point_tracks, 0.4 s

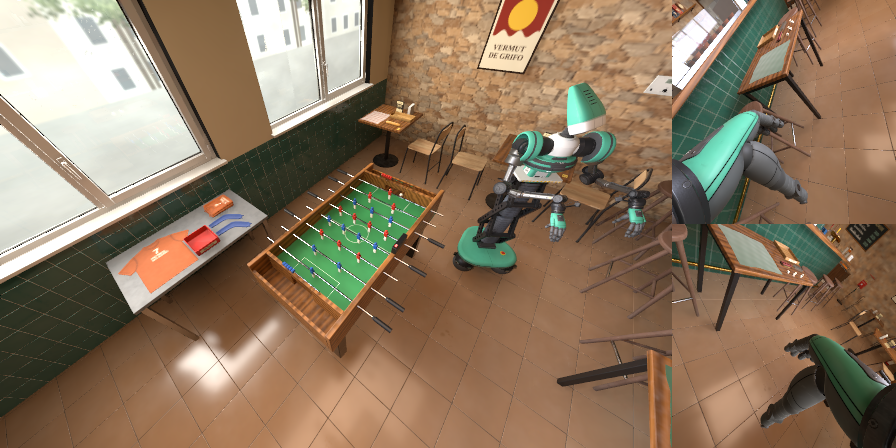R 1373 59 1425, 5 70 72, -12 72 -69, 96, tips 15 -12 123, 21 106 124, 4 106 125, -13 107 122, -28 104 102. L 1814 29 1425, 5 69 72, 13 -72 68, 96, tips 15 12 123, 21 -106 124, 4 -106 125, -13 -107 122, -28 -104 102. Base. Camera 1436, -6 -67 -74
0: (563.5, 218.9, 1.339)
1: (546.0, 225.6, 1.465)
2: (555.8, 239.2, 1.385)
3: (0.015, -0.012, 0.123)
4: (0.021, 0.106, 0.124)
5: (0.004, 0.106, 0.125)
6: (-0.013, 0.107, 0.122)
7: (-0.028, 0.104, 0.102)
10: (637.5, 214.0, 1.339)
11: (613.6, 221.0, 1.465)
12: (627.0, 234.5, 1.386)
13: (0.015, 0.012, 0.123)
14: (0.021, -0.106, 0.124)
15: (0.004, -0.106, 0.125)
16: (-0.013, -0.107, 0.122)
17: (-0.028, -0.104, 0.102)
base: (0.000, 0.000, 0.000)

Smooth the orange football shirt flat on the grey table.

0: (563.6, 219.0, 1.339)
1: (546.0, 225.8, 1.465)
2: (555.8, 239.4, 1.385)
10: (637.5, 214.2, 1.338)
11: (613.6, 221.2, 1.464)
12: (627.1, 234.6, 1.385)
base: (0.079, -0.003, -0.094)
